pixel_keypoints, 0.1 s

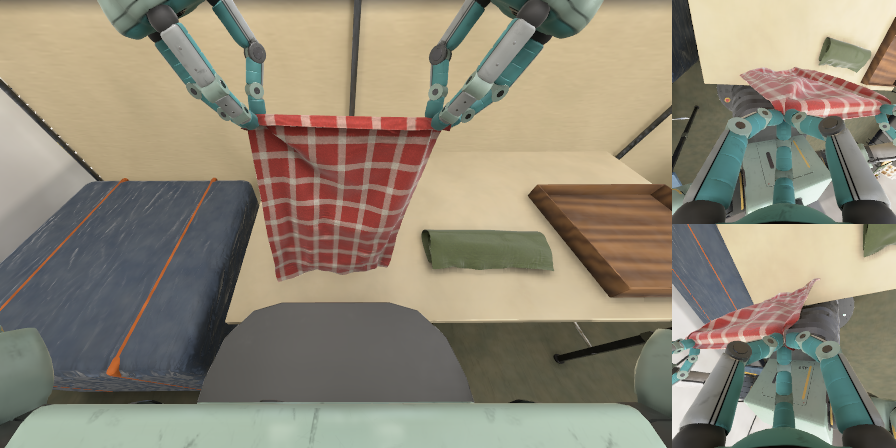R 123 -126 256, -38 60 71, 62 73 -29, 2, tips 0 -8 147, 8 5 147, -8 5 147. L -101 -127 256, 38 59 72, 70 -68 19, 1, tips 0 9 146, 7 -5 147, -7 -4 147. Base. Head 0 50. Camera 528, 0 -64 -77

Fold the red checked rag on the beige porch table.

R719121492600324491612337496t500513493i484491490m516490490 L306122493419322497401341493t500486492i482512487m518511487 B500500500
